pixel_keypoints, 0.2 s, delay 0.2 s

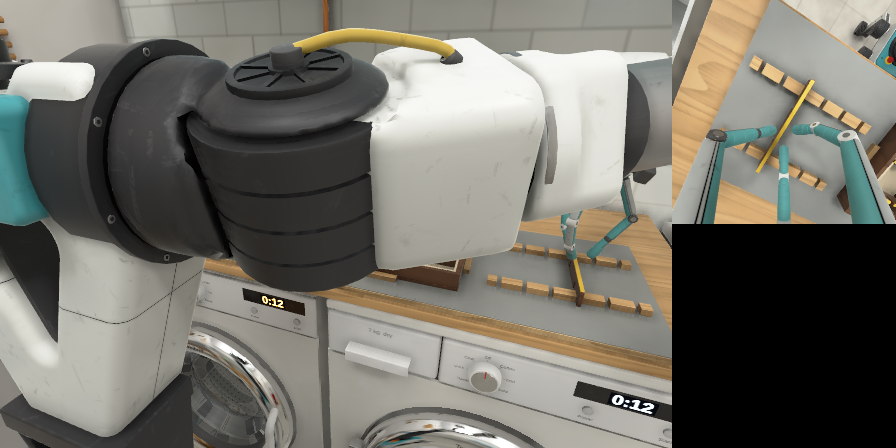R 439 47 720, 1 91 43, -92 -15 36, 28, tips 0 -20 199, 18 10 199, -18 10 199. Base. Camera 427, -2 -90 -43

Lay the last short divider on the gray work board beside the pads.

R756449503756546502723538505t500499500i500500500m500500500 B500500500
